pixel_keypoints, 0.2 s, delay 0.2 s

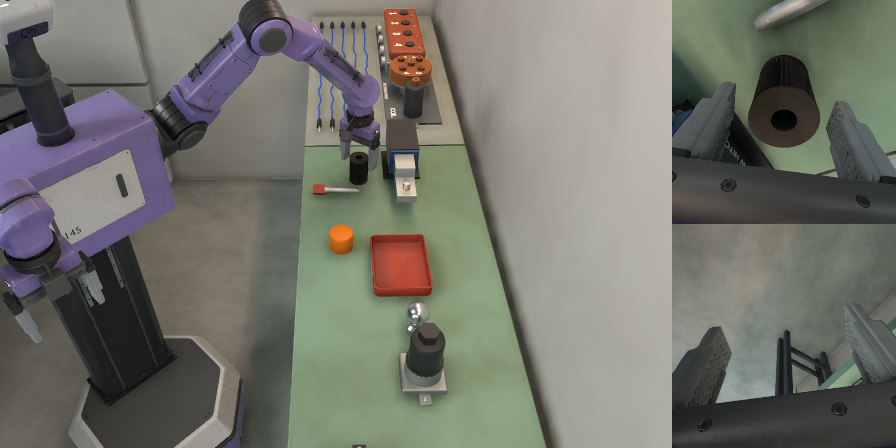R -419 137 930, 1 72 69, 71 -49 51, 94. L 61 -171 1595, 1 72 69, -82 -39 42, 76. Base. Camera 1044, -1 -72 -69

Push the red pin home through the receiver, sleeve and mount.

L523355509507403508537421509 B500500500
